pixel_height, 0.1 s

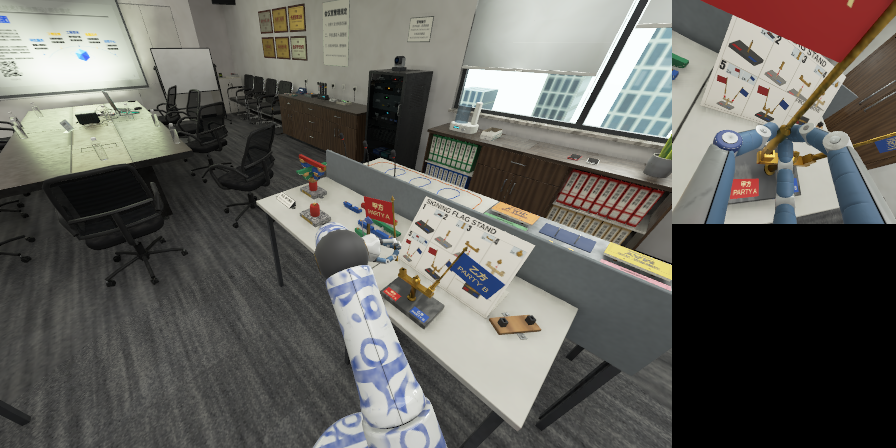R 208 583 676, 90 32 31, 36 -12 -92, 9, tips 0 -16 147, 10 6 144, -8 7 144. Base. Camera 800, 0 58 82, 100 0 0

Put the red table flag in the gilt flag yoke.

R398250208500505500491t500520489i497487496m500487497 B500500500
